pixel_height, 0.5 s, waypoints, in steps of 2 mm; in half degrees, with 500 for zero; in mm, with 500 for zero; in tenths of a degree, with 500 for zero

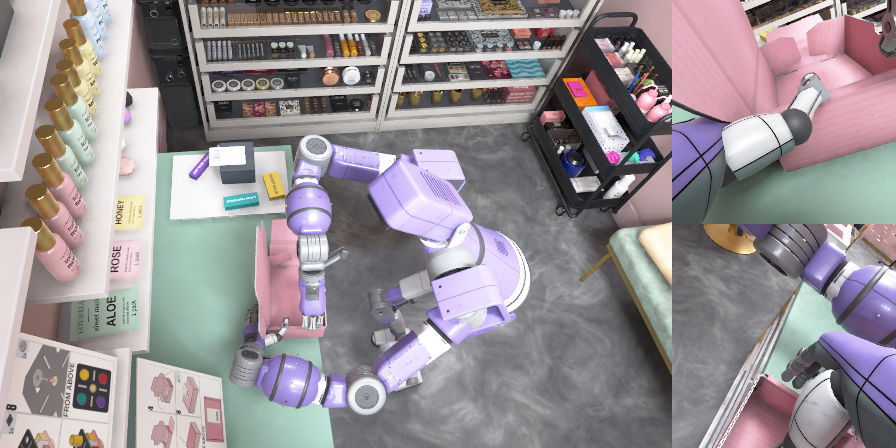R 48 1250 527, -2 98 20, 6 20 -98, 79, tips 15 -1 124, 21 94 126, 4 94 125, -13 95 121. L -79 1367 466, 23 97 10, 23 4 -97, 58, tips 91 -75 54, 28 -143 98, 4 -153 102, -17 -143 100. Base. Camera 2180, 7 84 54, 100 -8 0

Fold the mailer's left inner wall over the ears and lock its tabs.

R315305461505500499499t500500500i500500500m500500500r500500500 L267343403498500502501t498501505i500500500m500500500r500500500 B500500500
